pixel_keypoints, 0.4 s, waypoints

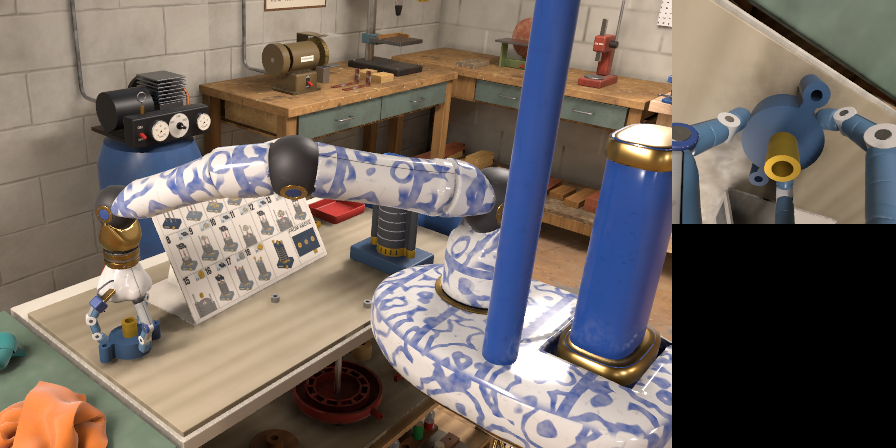R -374 202 1230, -4 92 40, -75 -29 59, 67, tips 0 -42 146, 35 20 146, -36 22 146. Base. Camera 737, 4 -92 -40

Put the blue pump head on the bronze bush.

R317516505330617506312594505t500517496i481489494m520487494 B500500500
